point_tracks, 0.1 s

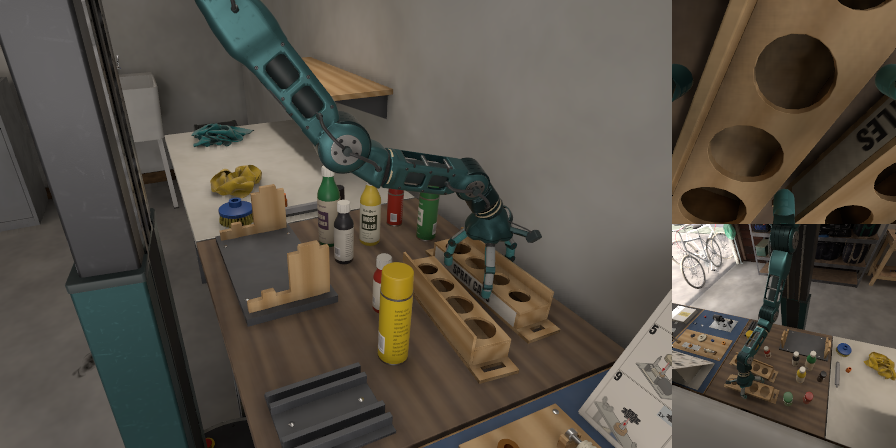R 319 104 1001, 1 88 47, -92 19 -33, 133, tips 0 -75 153, 65 37 153, -65 38 153. Base. Camera 619, -1 -88 -47
0: (488.2, 222.3, 0.944)
1: (507.5, 262.7, 1.026)
2: (450.7, 278.1, 0.975)
3: (0.000, -0.075, 0.153)
4: (0.065, 0.037, 0.153)
5: (-0.065, 0.038, 0.153)
base: (0.000, 0.000, 0.000)

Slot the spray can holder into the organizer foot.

0: (487.0, 227.4, 0.949)
1: (506.7, 267.0, 1.032)
2: (450.1, 282.9, 0.981)
3: (0.000, -0.075, 0.152)
4: (0.065, 0.038, 0.152)
5: (-0.066, 0.038, 0.153)
